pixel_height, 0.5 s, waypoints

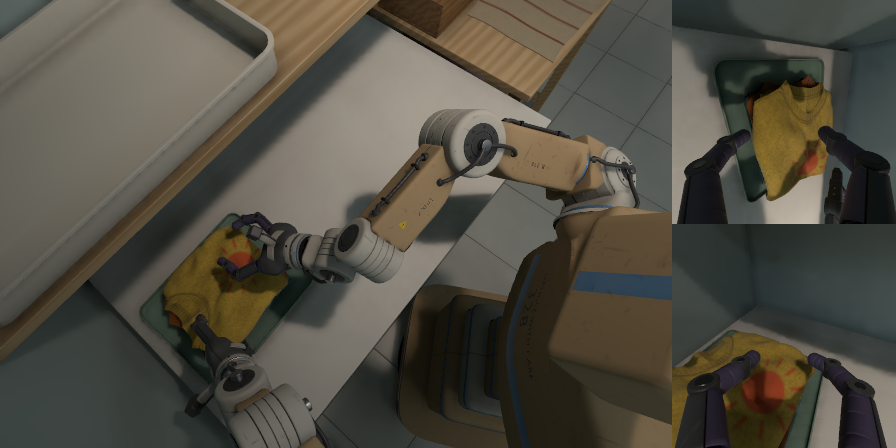R -236 693 229, -87 44 24, 27 1 96, 55, tips 0 -36 146, 0 35 147. L -246 719 64, -45 80 40, -60 -60 52, 79, tips 0 48 146, 0 -47 147. Base. Camera 826, -6 93 35, 100 6 0

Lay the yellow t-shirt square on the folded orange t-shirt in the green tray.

R234242134500500500506t500496500i500504500 L220336109500500500505t500503500i500497500 B500500500
